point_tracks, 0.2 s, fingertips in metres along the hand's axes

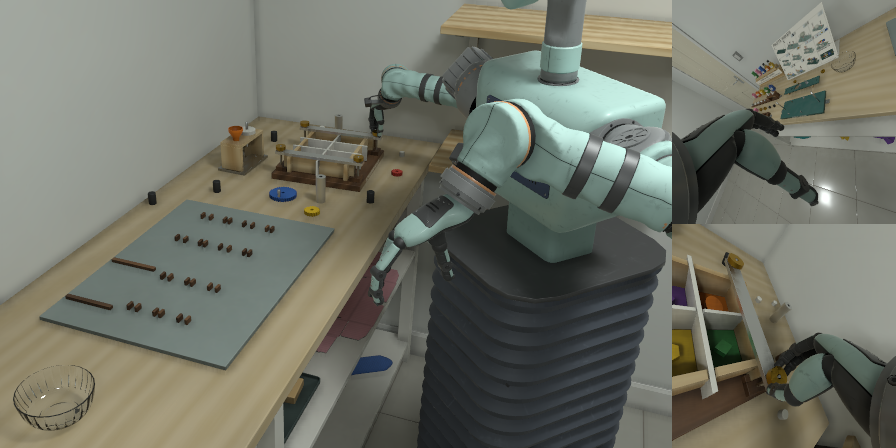R 117 -263 2041, -1 88 48, -27 -47 84, 19, tips 12 23 104, 20 55 105, 5 54 105. L 91 70 852, -2 88 48, 90 -19 38, 81, tips 13 10 103, 18 -89 104, 3 -90 105. Base. Camera 828, 2 -88 -48
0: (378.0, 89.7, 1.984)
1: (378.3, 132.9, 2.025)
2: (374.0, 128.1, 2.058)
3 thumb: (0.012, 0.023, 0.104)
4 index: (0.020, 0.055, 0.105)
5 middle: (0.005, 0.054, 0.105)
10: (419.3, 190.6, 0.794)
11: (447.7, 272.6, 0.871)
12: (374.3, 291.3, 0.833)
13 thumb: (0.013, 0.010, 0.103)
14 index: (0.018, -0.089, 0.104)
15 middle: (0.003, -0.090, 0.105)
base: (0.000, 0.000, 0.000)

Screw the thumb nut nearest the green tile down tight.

0: (377.9, 89.4, 1.984)
1: (377.1, 131.8, 2.031)
2: (375.2, 128.7, 2.051)
3 thumb: (0.016, 0.049, 0.094)
4 index: (0.018, 0.043, 0.101)
5 middle: (0.005, 0.044, 0.100)
10: (419.1, 190.5, 0.795)
11: (447.5, 272.5, 0.871)
12: (374.1, 291.2, 0.833)
